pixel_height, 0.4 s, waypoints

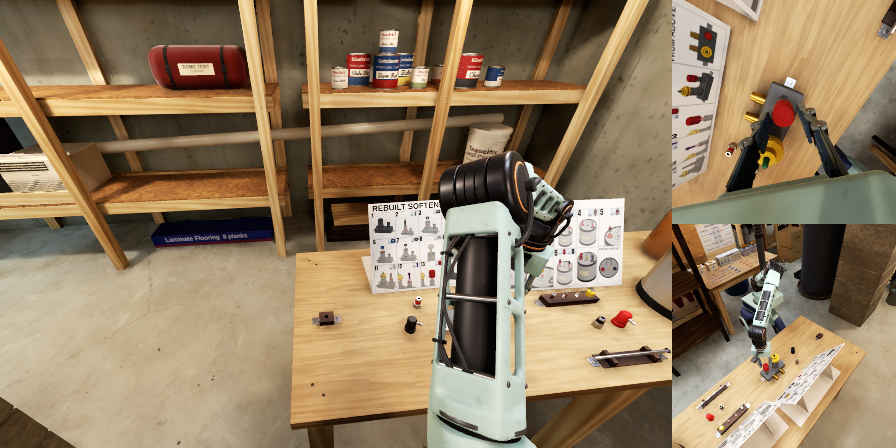R 459 572 499, 0 100 0, 68 0 -73, 47. Base. Camera 696, 0 56 83, 100 0 0

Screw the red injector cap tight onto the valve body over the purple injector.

R502295125500451500500 B500500500
